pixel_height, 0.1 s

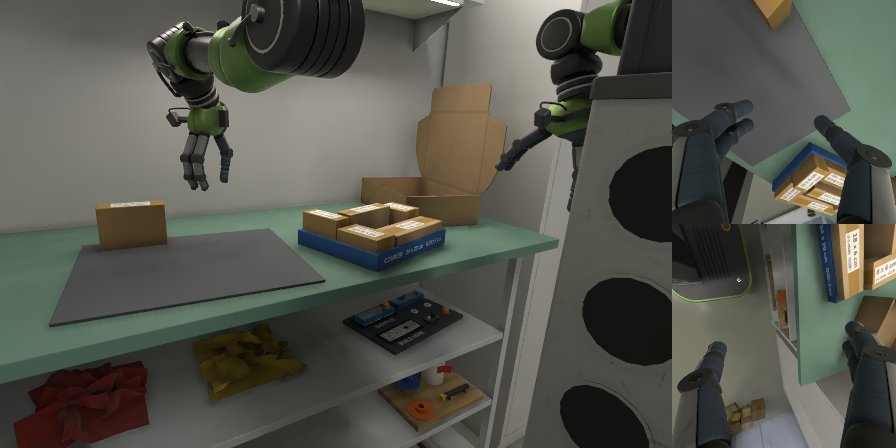R 362 98 681, -18 94 29, -49 -34 80, 126, tips 0 -75 146, 12 74 147, -12 74 147. L -244 128 772, 2 100 0, 29 -1 96, 67, tips 0 43 145, 12 -41 147, -12 -41 147. Base. Camera 277, 1 27 96, 100 -4 0

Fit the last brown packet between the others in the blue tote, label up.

R537181179i500500500m500500500 L166177148500452501501t500500500i500500500m500500500
